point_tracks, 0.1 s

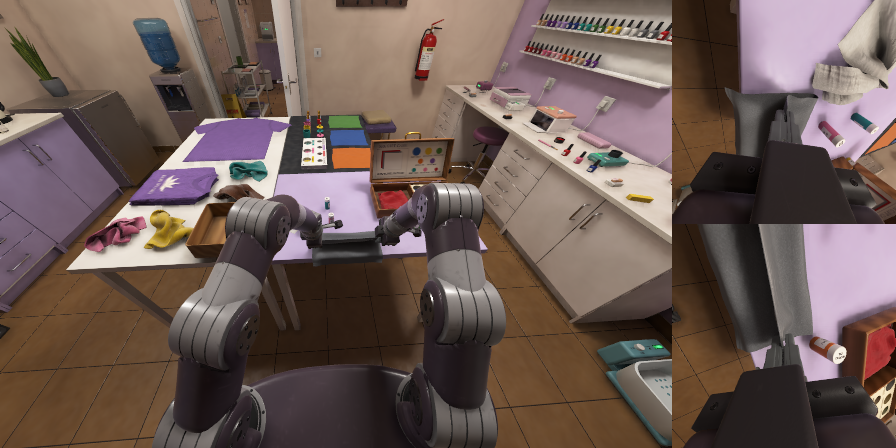R 169 57 870, -16 34 93, -5 -94 33, 6. L -72 67 866, 4 34 94, -6 -94 34, 2. Base. Camera 1505, 0 -70 -71
0: (390.6, 228.1, 0.759)
1: (378.9, 241.0, 0.866)
2: (378.1, 234.6, 0.875)
10: (312.4, 230.7, 0.753)
11: (316.4, 237.6, 0.870)
12: (316.6, 243.0, 0.862)
base: (0.000, 0.000, 0.000)

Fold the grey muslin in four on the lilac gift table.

0: (391.7, 232.6, 0.751)
1: (379.6, 244.5, 0.859)
2: (379.0, 239.4, 0.865)
10: (312.3, 234.8, 0.746)
11: (316.4, 241.6, 0.862)
12: (316.5, 246.7, 0.855)
